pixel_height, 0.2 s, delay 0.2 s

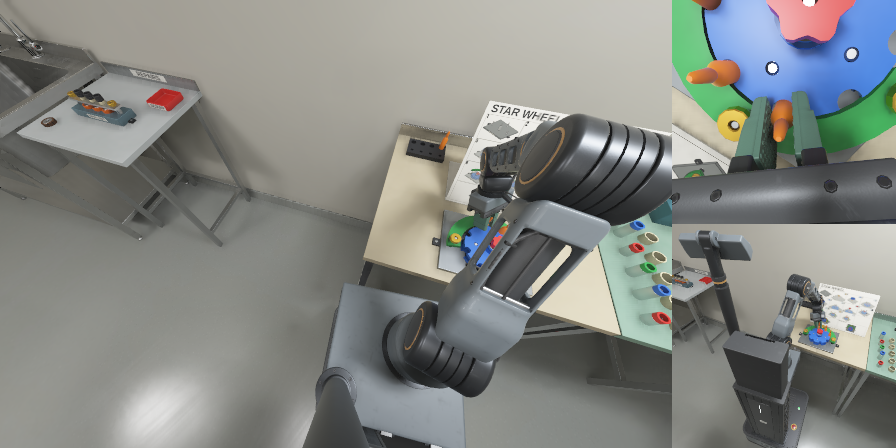R 427 571 334, 18 91 -38, -90 -1 -44, 17. Base. Head 12 60. Camera 638, 0 87 50, 100 0 0

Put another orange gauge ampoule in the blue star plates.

R483222066500500500510 B500500500
